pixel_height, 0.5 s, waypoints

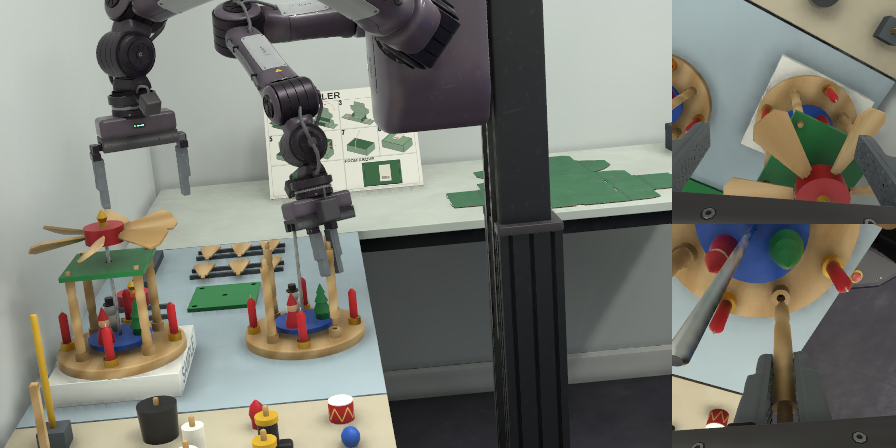R -54 509 1600, 13 97 -22, 85 0 52, 14. L -316 328 1474, 0 100 0, -92 0 -39, 110. Base. Camera 649, -2 26 96, 100 9 0

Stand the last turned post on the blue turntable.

R329267139500501500486 L145192321500500500500 B499501500
